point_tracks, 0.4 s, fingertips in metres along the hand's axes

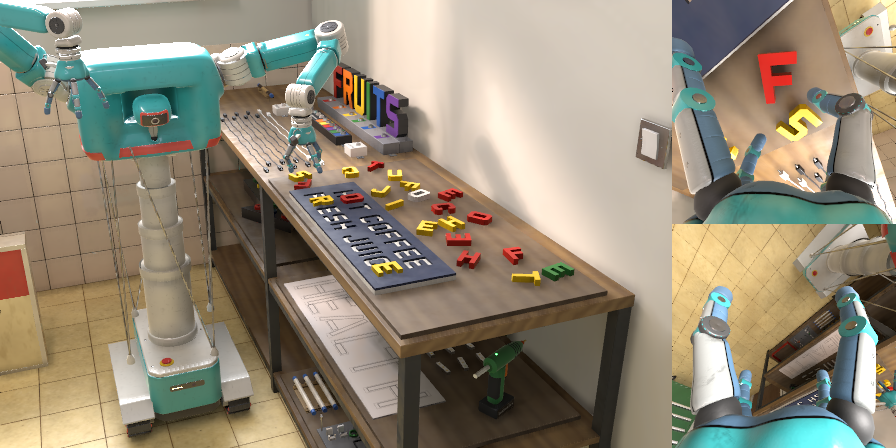R -670 -302 2021, 1 92 40, 94 -15 31, 126, tips 0 -73 123, 72 0 123, 0 72 123, -72 0 123. L -97 -173 2345, 3 92 38, -85 23 -48, 68, tips 0 41 124, 97 0 108, 0 -41 123, -96 0 108. Base. Camera 844, -2 -92 -40
0: (69.0, 60.0, 1.973)
1: (46.2, 109.4, 1.998)
2: (105.1, 103.4, 2.044)
3 thumb: (0.000, -0.073, 0.123)
4 index: (0.072, 0.000, 0.123)
5 middle: (0.000, 0.072, 0.123)
6 ring: (-0.072, 0.000, 0.123)
10: (300.8, 126.4, 2.299)
11: (289.7, 168.1, 2.324)
12: (315.2, 162.5, 2.366)
13 thumb: (0.000, 0.041, 0.124)
14 index: (0.097, 0.000, 0.108)
15 middle: (0.000, -0.041, 0.123)
16 ring: (-0.096, 0.000, 0.108)
base: (0.000, 0.000, 0.000)

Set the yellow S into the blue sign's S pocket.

0: (68.9, 60.1, 1.973)
1: (46.2, 109.5, 1.998)
2: (105.0, 103.5, 2.044)
10: (297.4, 126.9, 2.343)
11: (286.4, 167.9, 2.367)
12: (310.9, 162.1, 2.413)
14 index: (0.096, 0.000, 0.108)
15 middle: (0.000, -0.041, 0.124)
16 ring: (-0.097, 0.000, 0.108)
